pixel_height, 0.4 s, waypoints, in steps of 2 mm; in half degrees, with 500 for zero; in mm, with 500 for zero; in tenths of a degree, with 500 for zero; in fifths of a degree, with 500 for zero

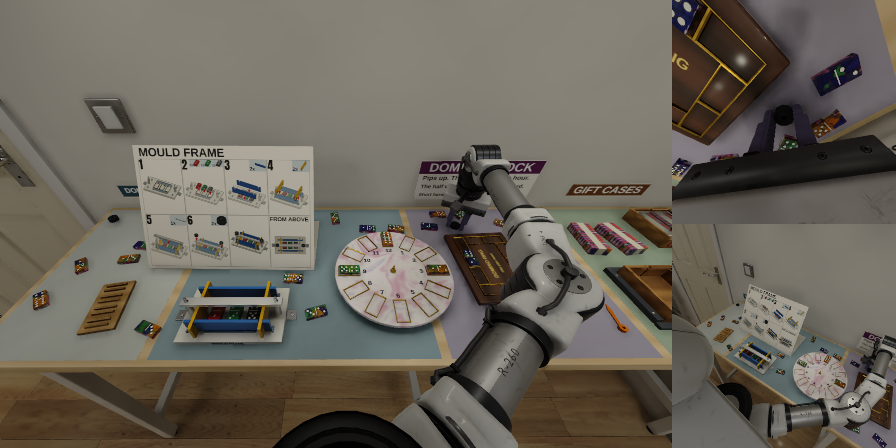R 353 520 590, 4 99 10, -89 0 46, 25. Base. Head 6 41. Camera 1385, 0 66 75, 100 0 0

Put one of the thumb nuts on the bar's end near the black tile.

R456220439499500500475 B500500500
